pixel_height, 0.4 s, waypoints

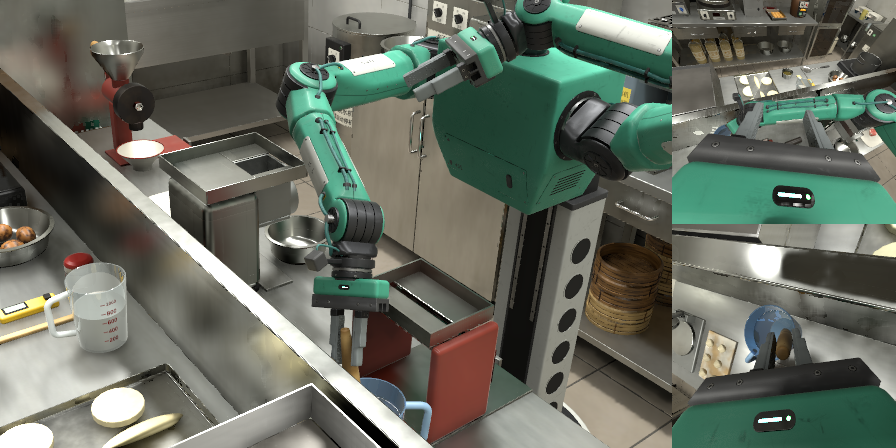R 37 773 995, -4 84 -54, -88 23 42, 24. L 136 405 1199, -87 48 -13, -15 1 99, 60. Camera 967, 1 48 88, 100 -3 0

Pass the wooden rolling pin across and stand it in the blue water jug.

R345357192501500500518 L416084562
